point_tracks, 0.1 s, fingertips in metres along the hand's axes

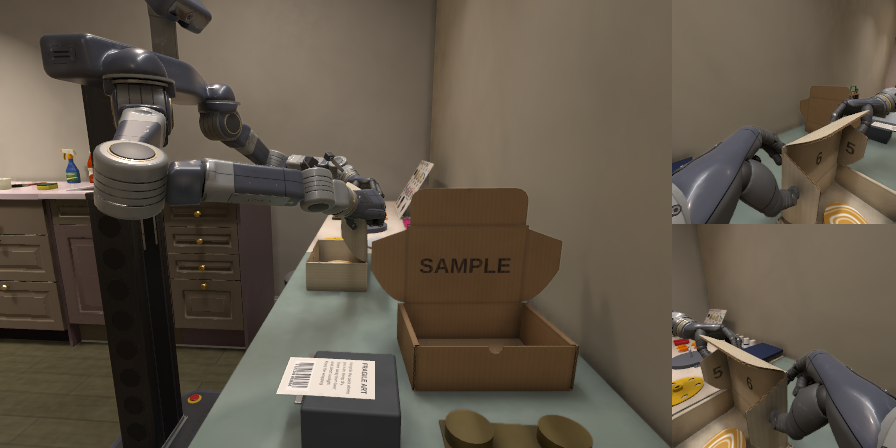R 67 -8 896, 4 53 85, 90 -39 20, 23, tips 14 21 124, 15 73 125, 6 44 74, -10 41 66, -21 39 60. L 83 -51 1095, -7 83 -55, -84 25 49, 37, tips 14 -20 124, 23 -73 125, 6 -73 125, -10 -40 66, -21 -39 60. Base. Camera 357, -1 -98 -21
0: (364.1, 189.3, 0.795)
1: (354.9, 223.1, 0.892)
2: (370.6, 216.1, 0.901)
3 thumb: (0.014, 0.021, 0.124)
4 index: (0.015, 0.073, 0.125)
5 middle: (0.006, 0.044, 0.074)
6 ring: (-0.010, 0.041, 0.066)
7 little: (-0.021, 0.039, 0.060)
10: (364.6, 174.6, 1.161)
11: (354.9, 208.3, 1.109)
12: (372.0, 203.1, 1.081)
13 thumb: (0.014, -0.020, 0.124)
14 index: (0.023, -0.073, 0.125)
15 middle: (0.006, -0.073, 0.125)
16 ring: (-0.010, -0.040, 0.066)
17 little: (-0.021, -0.039, 0.060)
base: (0.000, 0.000, 0.000)

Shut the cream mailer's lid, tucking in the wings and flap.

0: (351.0, 191.3, 0.796)
1: (348.4, 224.9, 0.894)
2: (362.9, 215.9, 0.902)
3 thumb: (0.016, 0.021, 0.125)
5 middle: (0.006, 0.044, 0.073)
7 little: (-0.021, 0.039, 0.059)
10: (355.7, 176.2, 1.166)
11: (349.7, 210.2, 1.111)
12: (365.5, 202.5, 1.082)
13 thumb: (0.015, -0.021, 0.124)
17 little: (-0.021, -0.039, 0.059)
